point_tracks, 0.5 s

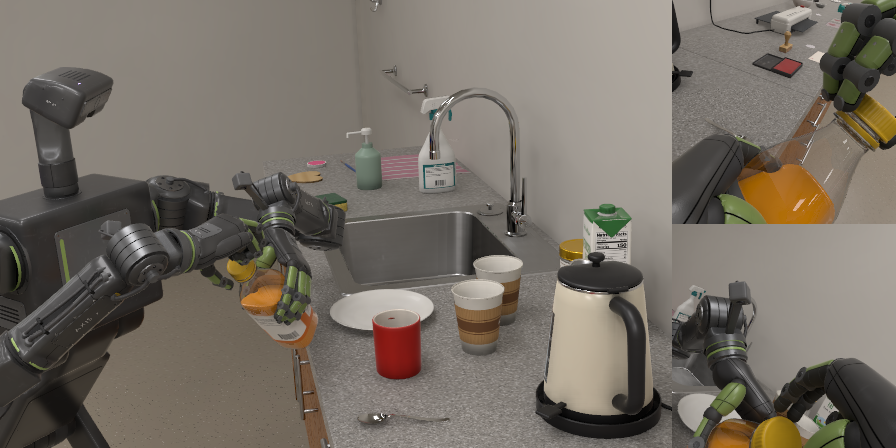R -146 62 1384, 35 55 76, 55 -77 31, 52, tips 15 13 124, 24 80 125, 7 80 125, -10 40 66, -22 40 59. L -119 131 1464, -42 87 -25, -76 -19 62, 57, tips 14 -16 126, 21 -91 127, 4 -83 127, -12 -85 123, -28 -85 109. Camera 696, -7 -95 -29
0: (203.0, 220.3, 1.294)
1: (225.4, 282.7, 1.373)
2: (253.0, 245.6, 1.395)
3: (0.015, 0.013, 0.124)
4: (0.024, 0.080, 0.125)
5: (0.007, 0.080, 0.125)
6: (-0.010, 0.040, 0.066)
7: (-0.022, 0.040, 0.059)
10: (293.6, 239.3, 1.494)
11: (244.6, 298.9, 1.487)
12: (278.5, 310.6, 1.440)
13: (0.014, -0.016, 0.126)
14: (0.021, -0.091, 0.127)
15: (0.004, -0.083, 0.127)
16: (-0.012, -0.085, 0.123)
17: (-0.028, -0.085, 0.109)

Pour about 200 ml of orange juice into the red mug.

0: (202.8, 218.5, 1.294)
1: (218.7, 267.9, 1.394)
2: (261.6, 255.2, 1.376)
7: (-0.021, 0.040, 0.059)
10: (293.4, 238.2, 1.494)
11: (248.0, 299.2, 1.483)
12: (275.3, 308.6, 1.445)
13: (0.017, -0.052, 0.119)
14: (0.022, -0.073, 0.128)
15: (0.005, -0.061, 0.120)
16: (-0.012, -0.082, 0.122)
17: (-0.029, -0.083, 0.110)
